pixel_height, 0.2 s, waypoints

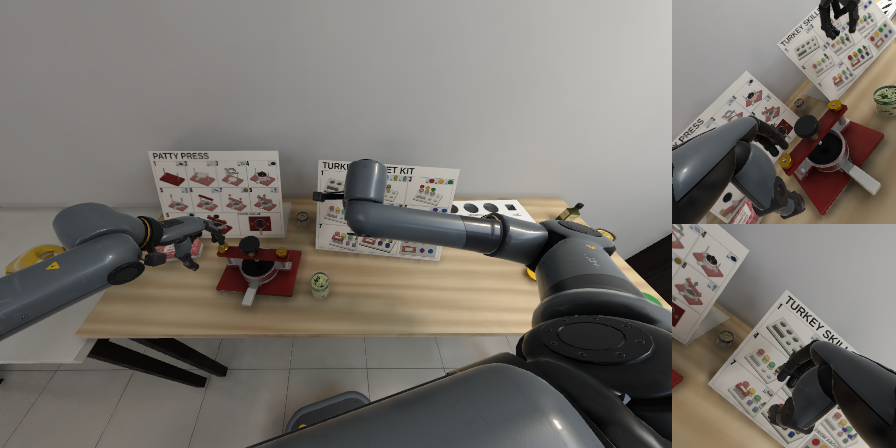R 40 442 433, -1 100 1, 4 -1 100, 34, tips 17 22 123, 26 72 124, 6 72 124, -13 41 66. L -321 458 321, 2 100 1, -34 2 -94, 65, tips 16 -6 124, 27 -87 125, 6 -88 124, -13 -40 66. Base. Camera 644, 0 74 67, 100 0 0

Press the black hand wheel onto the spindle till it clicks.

R350214201500500500499t500500500i500499500m500500500r500500500 L184266166499500500501t500500500i500500500r500500500 B500500500
